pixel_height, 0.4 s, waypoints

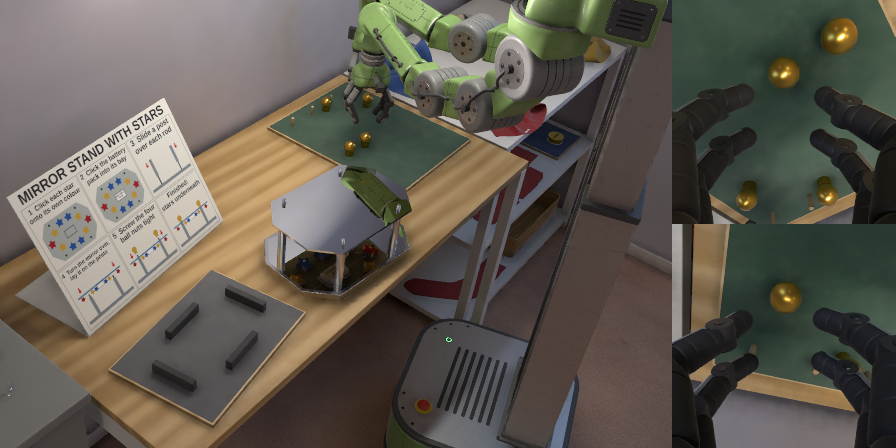R 162 1079 1928, 0 100 0, -36 0 -93, 42, tips 18 -29 147, 18 29 146, -18 29 147, -18 -29 147. L 164 1079 1743, 0 100 0, -98 0 -20, 42, tips 18 29 146, 18 -29 146, -18 -29 147, -18 29 147. Base. Camera 1172, 5 64 77, 100 -8 0

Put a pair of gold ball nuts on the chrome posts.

R360095038501500501501t500500500i500500500m500500500r500500500 L363132038501500500501t500500500i500500500m500501500r500500500 B500500500
